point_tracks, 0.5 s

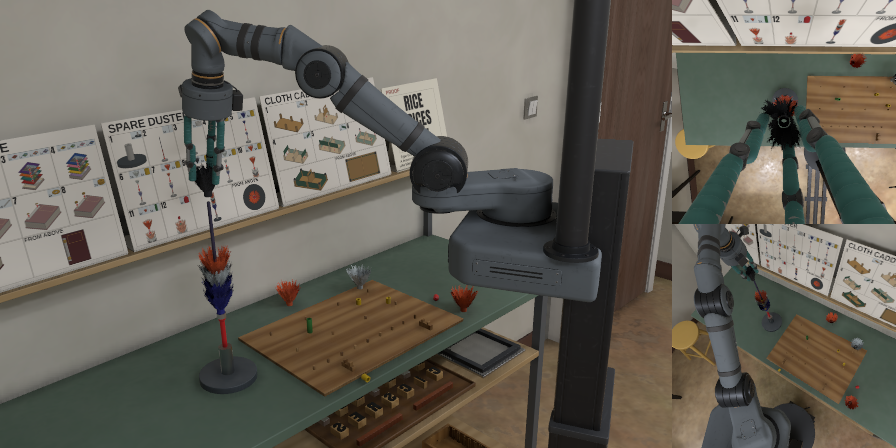R -280 -109 1415, -11 87 48, 11 -47 87, 43. Base. Camera 888, -4 -94 -35
0: (206.0, 119.8, 1.357)
1: (200.9, 178.4, 1.387)
2: (209.0, 166.6, 1.442)
base: (0.000, 0.000, 0.000)

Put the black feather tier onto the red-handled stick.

0: (205.3, 123.8, 1.362)
1: (200.5, 181.7, 1.395)
2: (208.0, 170.5, 1.446)
